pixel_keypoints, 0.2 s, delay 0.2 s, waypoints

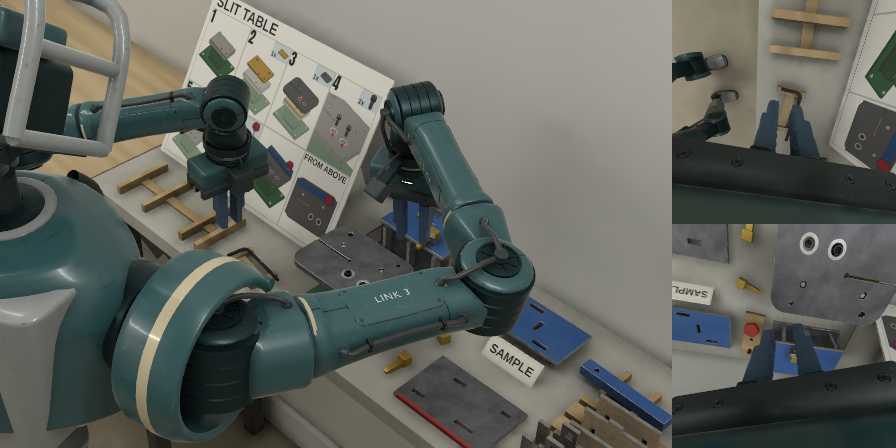R 107 11 1470, 4 75 66, -92 -23 32, 22. L -161 -12 1588, -5 74 67, 80 -37 47, 14. Base. Camera 1070, 0 -78 -62

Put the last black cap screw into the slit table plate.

R604403504617496514590511497 L392394500402481500383493500 B500500500
